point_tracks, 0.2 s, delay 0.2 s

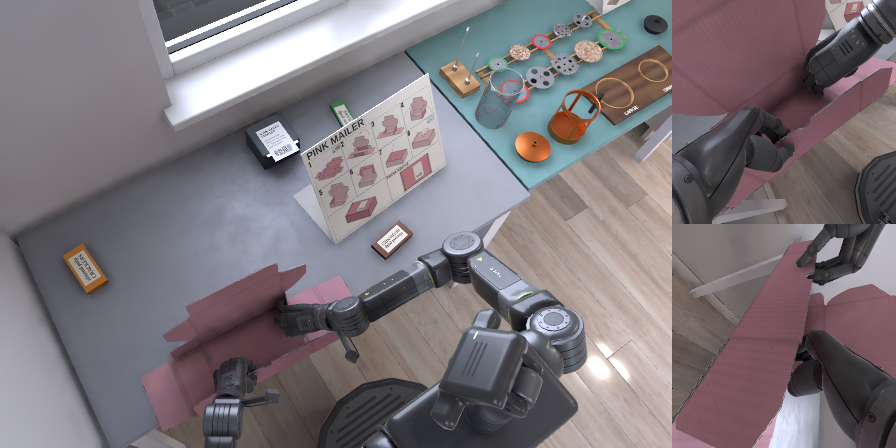R -112 235 1453, -27 -10 96, -92 31 -23, 0, tips 12 47 120, 19 59 125, 3 58 125, -12 58 120, -28 56 109. L -198 360 1345, 20 36 91, 29 87 -40, 0, tips 21 -44 121, 25 -57 125, 5 -53 123, -12 -50 120, -28 -54 109. Base. Camera 1428, 5 -44 -89
0: (301.0, 329.2, 1.338)
1: (294.3, 314.7, 1.455)
2: (286.9, 317.5, 1.450)
3: (0.012, 0.047, 0.120)
4: (0.019, 0.059, 0.125)
5: (0.003, 0.058, 0.125)
6: (-0.012, 0.058, 0.120)
7: (-0.028, 0.056, 0.109)
10: (231.4, 370.7, 1.236)
11: (251.0, 381.1, 1.341)
12: (249.0, 372.8, 1.349)
13: (0.021, -0.044, 0.121)
14: (0.025, -0.057, 0.125)
15: (0.005, -0.053, 0.123)
16: (-0.012, -0.050, 0.120)
17: (-0.028, -0.054, 0.109)
base: (0.000, 0.000, 0.000)

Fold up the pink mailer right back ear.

0: (289.2, 335.2, 1.339)
1: (290.8, 317.9, 1.458)
2: (282.9, 318.8, 1.455)
3: (0.017, 0.070, 0.107)
4: (0.020, 0.037, 0.116)
5: (0.004, 0.048, 0.120)
6: (-0.012, 0.056, 0.120)
7: (-0.028, 0.054, 0.108)
10: (233.1, 372.5, 1.238)
11: (252.8, 383.1, 1.343)
12: (250.8, 374.7, 1.351)
13: (0.016, -0.068, 0.109)
14: (0.020, -0.036, 0.115)
15: (0.005, -0.048, 0.121)
16: (-0.011, -0.046, 0.118)
